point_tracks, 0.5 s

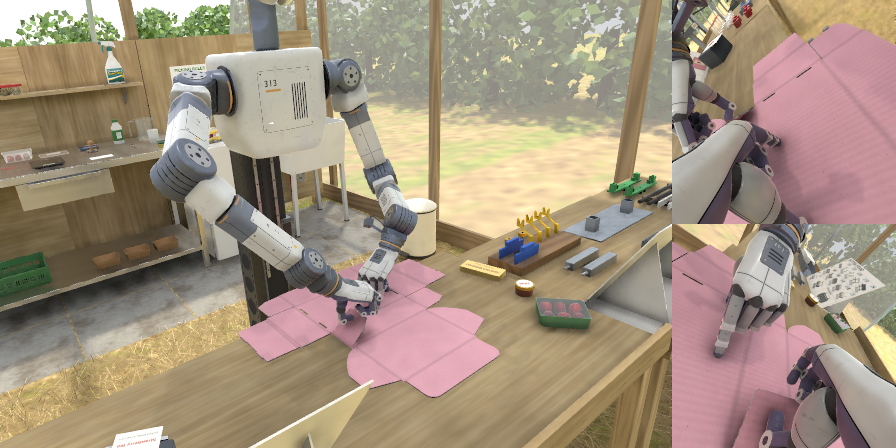R 63 230 1147, 20 89 41, 91 -32 25, 21, tips 21 22 105, 16 74 108, 6 43 74, -10 40 66, -22 39 60. L 99 197 1285, 6 93 36, 72 -30 63, 72, tips 17 13 123, 16 -105 124, 7 -43 74, -10 -40 66, -21 -39 59. Base. Camera 669, -7 -93 -36
0: (351.5, 276.4, 1.098)
1: (353.2, 321.6, 1.142)
2: (368.6, 315.2, 1.152)
3: (0.021, 0.022, 0.105)
4: (0.016, 0.074, 0.108)
5: (0.006, 0.043, 0.074)
6: (-0.010, 0.040, 0.066)
7: (-0.022, 0.039, 0.060)
10: (370.1, 255.8, 1.241)
11: (382.9, 289.5, 1.314)
12: (360.1, 302.8, 1.256)
13: (0.017, 0.013, 0.123)
14: (0.016, -0.105, 0.124)
15: (0.007, -0.043, 0.074)
16: (-0.010, -0.040, 0.066)
17: (-0.021, -0.039, 0.059)
base: (0.000, 0.000, 0.000)

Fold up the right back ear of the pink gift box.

0: (342.0, 262.0, 1.075)
1: (343.7, 308.9, 1.119)
2: (360.9, 301.8, 1.130)
3: (0.016, 0.019, 0.106)
5: (0.006, 0.043, 0.075)
7: (-0.021, 0.039, 0.060)
10: (370.1, 258.6, 1.246)
11: (381.0, 293.0, 1.314)
12: (361.8, 304.3, 1.265)
13: (0.013, 0.002, 0.126)
14: (0.017, -0.102, 0.125)
16: (-0.010, -0.040, 0.067)
17: (-0.020, -0.039, 0.059)
base: (0.000, 0.000, -0.001)
